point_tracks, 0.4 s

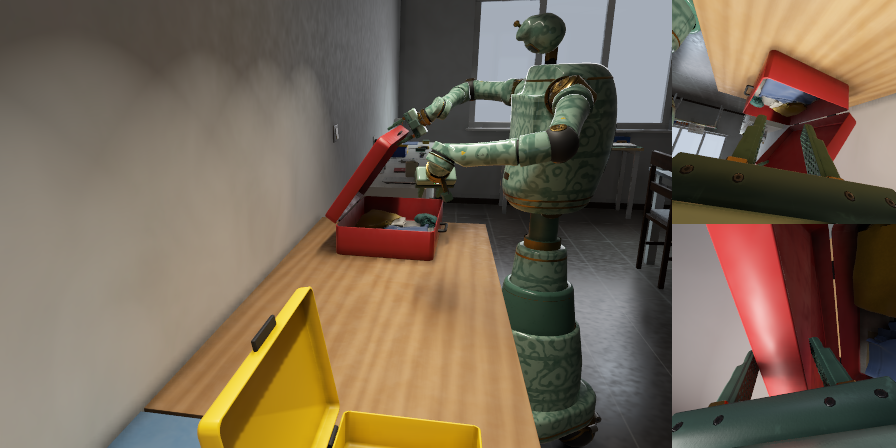R 240 -360 2166, -82 45 35, 51 85 9, 61. L 284 -94 1619, -2 41 91, -100 1 -3, 43. Base. Camera 621, -1 -97 -26
0: (419.7, 119.3, 2.124)
1: (388.9, 126.0, 2.162)
2: (398.9, 143.3, 2.170)
10: (435.7, 172.3, 1.510)
11: (417.8, 192.2, 1.618)
12: (438.5, 192.0, 1.620)
base: (0.000, 0.000, 0.000)

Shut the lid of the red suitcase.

0: (428.5, 126.7, 2.122)
1: (397.1, 129.8, 2.158)
2: (404.9, 147.9, 2.169)
10: (435.6, 172.4, 1.510)
11: (417.7, 192.2, 1.618)
12: (438.4, 192.0, 1.620)
